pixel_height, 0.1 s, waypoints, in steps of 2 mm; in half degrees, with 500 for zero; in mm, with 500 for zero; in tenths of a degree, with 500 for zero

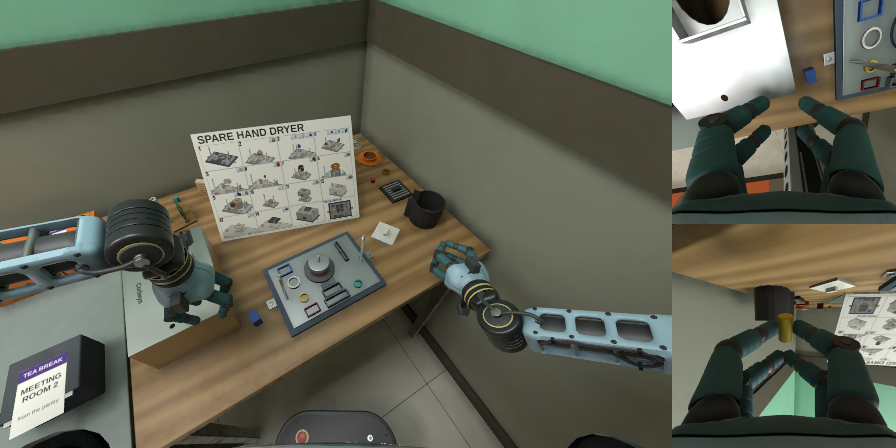R 266 541 358, -9 36 93, -99 1 -10, 10, tips 19 -11 131, 19 15 131, -19 5 129, -19 -6 128. L -238 480 194, 0 100 0, 97 0 26, 29, tips 19 23 131, 19 -22 131, -19 -23 131, -19 23 131. Base. Camera 1462, 0 77 63, 100 0 0

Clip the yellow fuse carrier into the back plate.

R447249467537494506490t500511496i500483493m500491495r500509495 L207306491500500501501t500501500i500500500m500500500r500500500 B500500500
